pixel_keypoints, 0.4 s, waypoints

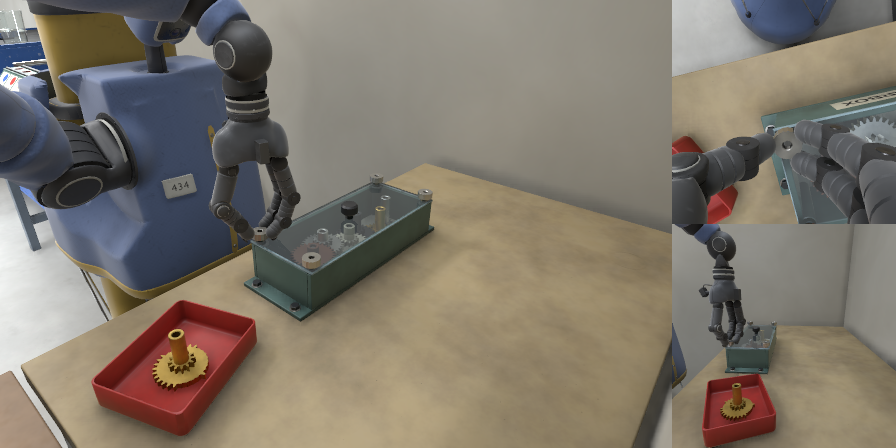R -125 4 737, -1 88 47, 85 -24 46, 14, tips 0 -19 175, 15 18 178, -15 17 177. Base. Camera 1283, 0 -88 -48

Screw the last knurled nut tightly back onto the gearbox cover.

R415395502414502511427501492t500523489i500480491m500481492 B500500500
